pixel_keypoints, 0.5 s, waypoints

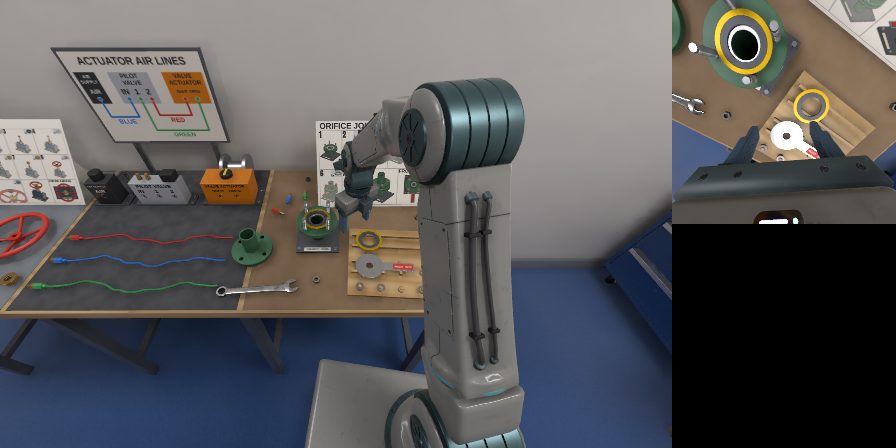R 54 -6 795, 0 66 75, 79 -46 41, 72. Base. Camera 740, 0 -66 -75

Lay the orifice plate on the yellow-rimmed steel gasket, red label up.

R555489498547545496549519501 B500500500
